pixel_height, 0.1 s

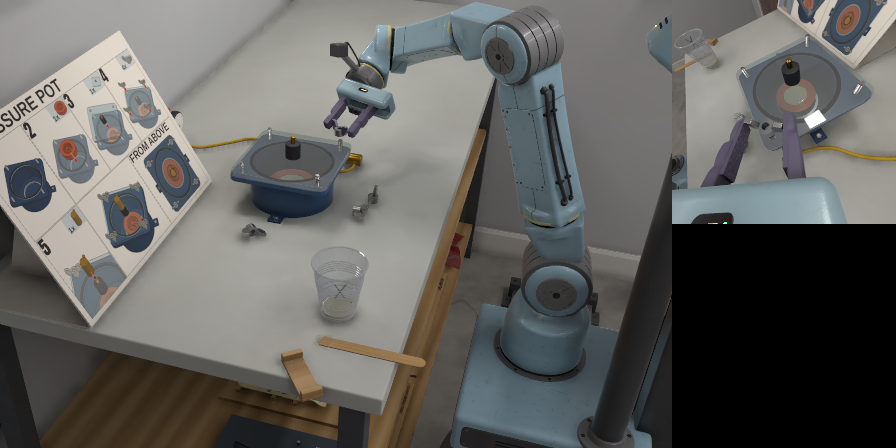R 13 618 1268, -54 43 -72, -80 -1 60, 40. Camera 732, 2 55 84, 100 -3 0

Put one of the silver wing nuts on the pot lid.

R333124110501500501491
